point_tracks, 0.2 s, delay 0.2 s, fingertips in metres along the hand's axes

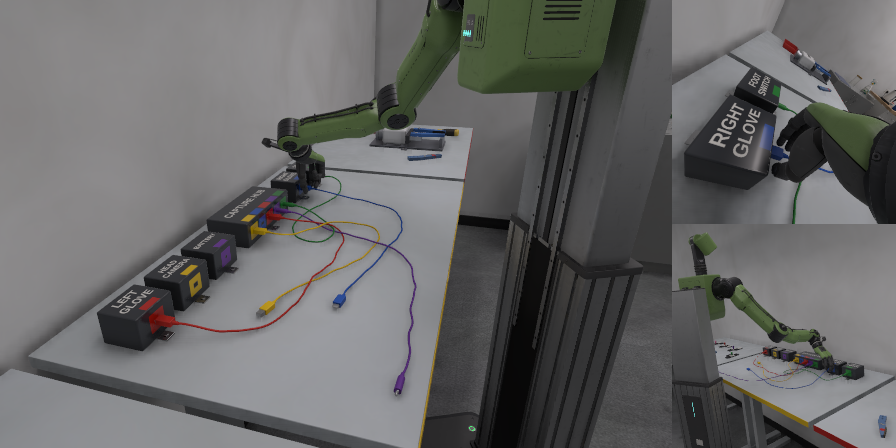R -80 -114 1408, 2 87 49, 49 -43 76, 27, tips 15 26 125, 24 67 126, 6 68 125, -10 40 66. Base. Camera 517, -1 -91 -41
0: (306.8, 147.3, 1.349)
1: (304.4, 188.1, 1.390)
2: (312.6, 182.3, 1.425)
3 thumb: (0.015, 0.026, 0.125)
4 index: (0.024, 0.067, 0.126)
5 middle: (0.006, 0.068, 0.125)
6 ring: (-0.010, 0.040, 0.066)
base: (0.000, 0.000, 0.000)

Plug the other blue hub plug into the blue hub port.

0: (311.0, 147.7, 1.343)
1: (308.8, 188.5, 1.386)
2: (317.0, 182.4, 1.421)
3 thumb: (0.015, 0.026, 0.124)
4 index: (0.024, 0.068, 0.126)
5 middle: (0.006, 0.067, 0.125)
base: (0.000, 0.000, 0.001)
